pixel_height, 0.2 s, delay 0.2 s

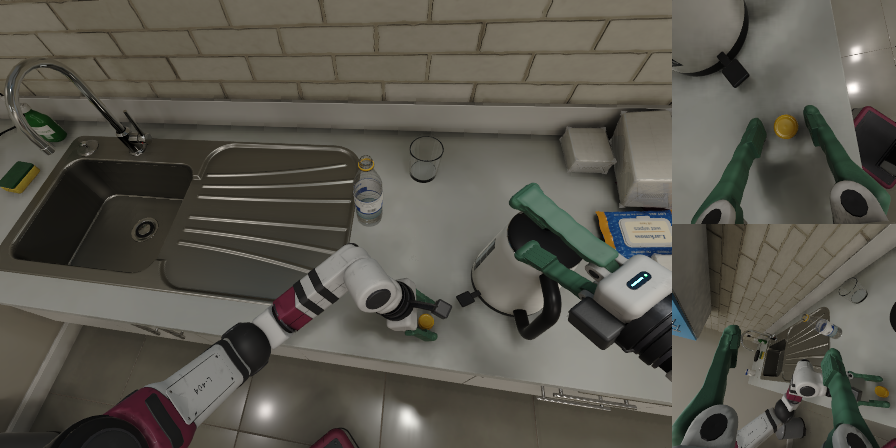R 169 349 185, -48 23 85, 32 95 -7, 100. L 98 715 188, 51 86 -4, -8 0 -100, 49. Camera 741, -10 86 51, 99 12 0

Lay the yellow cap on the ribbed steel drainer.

R528228392500500500501 L426318024500500500469
